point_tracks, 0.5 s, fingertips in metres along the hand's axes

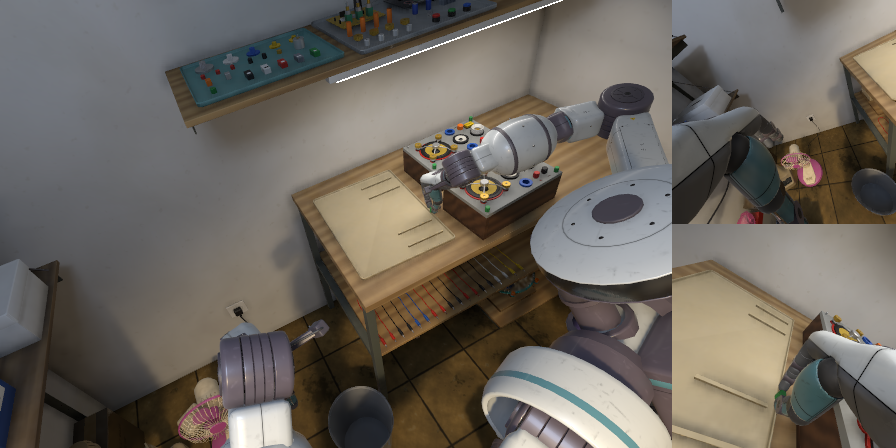R 321 -60 1270, 16 71 69, -29 -64 72, 0, tips 21 43 153, 24 72 155, 9 54 80. L -128 271 696, 16 71 69, 69 43 -59, 119, tips 21 14 152, 30 -130 154, 6 -130 154. Base. Camera 944, -16 -71 -69
0: (432.0, 176.6, 1.187)
1: (432.7, 206.8, 1.263)
2: (429.9, 203.2, 1.277)
3 thumb: (0.021, 0.043, 0.153)
4 index: (0.024, 0.072, 0.155)
5 middle: (0.009, 0.054, 0.080)
10: (243.9, 338.7, 0.613)
11: (288.3, 397.8, 0.655)
12: (244.3, 347.8, 0.737)
13 thumb: (0.021, 0.014, 0.152)
14 index: (0.030, -0.130, 0.154)
15 middle: (0.006, -0.130, 0.154)
base: (0.000, 0.000, 0.000)

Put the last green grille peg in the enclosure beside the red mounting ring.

0: (428.7, 161.5, 1.189)
1: (429.6, 192.6, 1.265)
2: (426.8, 189.2, 1.279)
3 thumb: (0.022, 0.050, 0.151)
4 index: (0.025, 0.066, 0.153)
5 middle: (0.009, 0.056, 0.079)
10: (244.1, 338.8, 0.613)
11: (288.5, 397.9, 0.655)
12: (244.4, 347.9, 0.737)
